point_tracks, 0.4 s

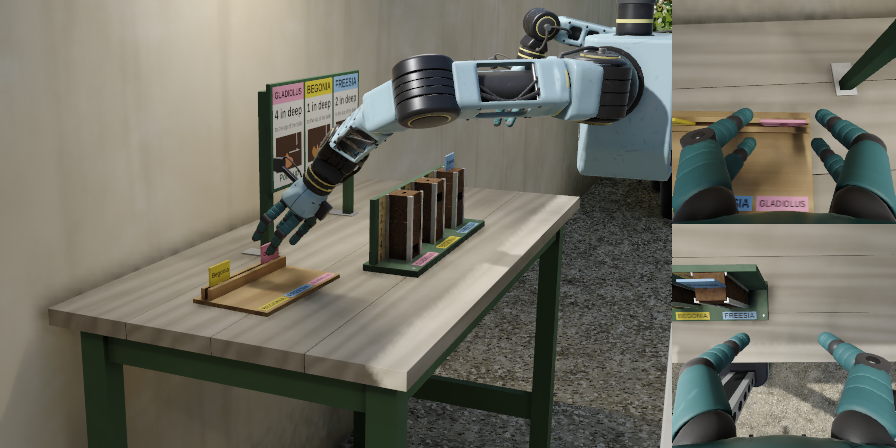R 395 -233 2068, -24 91 33, 42 -21 88, 70, tips 19 -43 131, 19 43 131, -19 92 115, -19 -92 115. L -109 24 1697, -55 70 47, 47 -21 86, 64, tips 18 40 131, 19 -40 131, -19 -40 131, -19 40 131. Base. Camera 498, 0 -97 -24
0: (526.2, 68.2, 2.029)
1: (504.8, 122.0, 2.029)
2: (514.9, 117.6, 2.108)
3: (0.019, -0.043, 0.131)
4: (0.019, 0.043, 0.131)
5: (-0.019, 0.092, 0.115)
6: (-0.019, -0.092, 0.115)
10: (310.6, 189.7, 1.641)
11: (287.8, 231.0, 1.733)
12: (263.8, 240.9, 1.661)
13: (0.018, 0.040, 0.131)
14: (0.019, -0.040, 0.131)
15: (-0.019, -0.040, 0.131)
16: (-0.019, 0.040, 0.131)
base: (0.000, 0.000, 0.000)

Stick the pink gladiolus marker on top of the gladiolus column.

0: (526.1, 68.3, 2.029)
1: (504.7, 122.1, 2.029)
2: (514.7, 117.6, 2.108)
3: (0.019, -0.044, 0.131)
10: (311.0, 193.2, 1.642)
11: (288.3, 234.4, 1.735)
12: (264.3, 244.4, 1.662)
